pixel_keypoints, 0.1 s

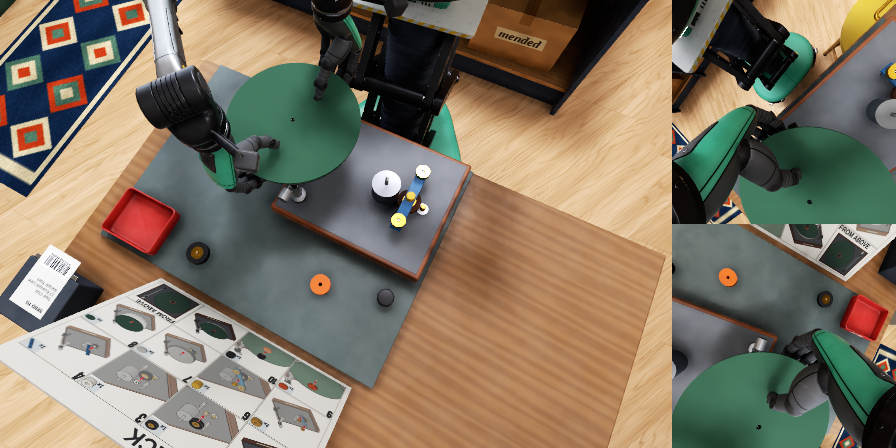R -117 -104 642, 50 -25 83, -46 73 50, 50, tips 15 14 124, 21 79 126, 4 79 125, -12 80 122, -28 82 109. L -12 -234 676, -34 76 56, -46 39 -80, 50, tips 15 -14 125, 21 -79 125, 4 -80 126, -13 -80 121, -28 -82 109. Base. Camera 1588, -6 -30 -95

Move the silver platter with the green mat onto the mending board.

R350404510412363515400412509t500500500i501497500m500499499r501498500l499500500 L481167519454281518471274512t500500500i500503500m500501499r500503500l500500500 B500500500
